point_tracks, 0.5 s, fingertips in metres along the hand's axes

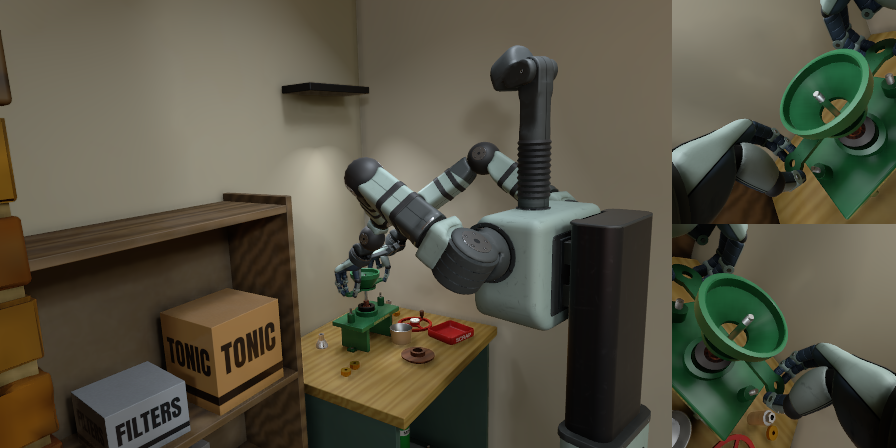R 139 172 1542, 5 98 18, -83 -6 55, 21, tips 13 22 104, 19 56 105, 5 55 105, -8 36 47. L 38 200 1416, 3 98 17, 75 9 -65, 21, tips 12 -19 104, 20 -52 106, 5 -52 105, -8 -35 48. Base. Camera 639, -5 -98 -18
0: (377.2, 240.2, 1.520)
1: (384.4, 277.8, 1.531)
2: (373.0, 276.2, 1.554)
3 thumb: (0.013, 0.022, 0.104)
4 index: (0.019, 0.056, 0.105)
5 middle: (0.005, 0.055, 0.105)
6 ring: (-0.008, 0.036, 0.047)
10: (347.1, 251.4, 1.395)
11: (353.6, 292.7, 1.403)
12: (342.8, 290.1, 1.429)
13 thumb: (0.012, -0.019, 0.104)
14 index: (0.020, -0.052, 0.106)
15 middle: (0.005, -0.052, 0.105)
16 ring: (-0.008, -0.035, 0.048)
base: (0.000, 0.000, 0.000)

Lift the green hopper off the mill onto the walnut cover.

0: (382.0, 219.0, 1.493)
1: (387.1, 257.2, 1.507)
2: (379.7, 256.4, 1.522)
3 thumb: (0.015, 0.038, 0.099)
4 index: (0.018, 0.047, 0.103)
5 middle: (0.005, 0.047, 0.102)
6 ring: (-0.008, 0.037, 0.047)
10: (352.1, 228.7, 1.366)
11: (356.7, 270.7, 1.379)
12: (349.7, 269.3, 1.396)
13 thumb: (0.015, -0.037, 0.100)
14 index: (0.018, -0.044, 0.102)
15 middle: (0.005, -0.043, 0.101)
16 ring: (-0.008, -0.036, 0.047)
